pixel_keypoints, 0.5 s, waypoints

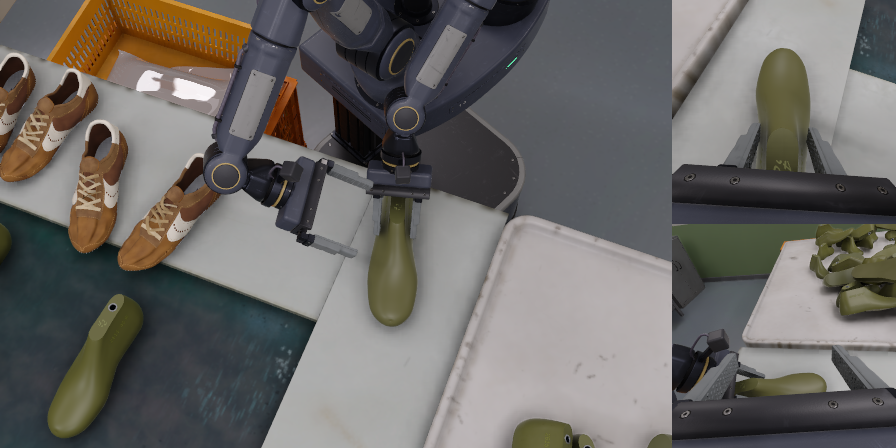R 33 -11 1434, 90 34 28, -22 90 -38, 110. L 106 9 1618, -4 89 45, -99 -9 9, 54. Camera 1534, -4 -43 -90

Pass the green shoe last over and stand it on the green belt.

R456455508529443512516544514 L573405479544493481579504479
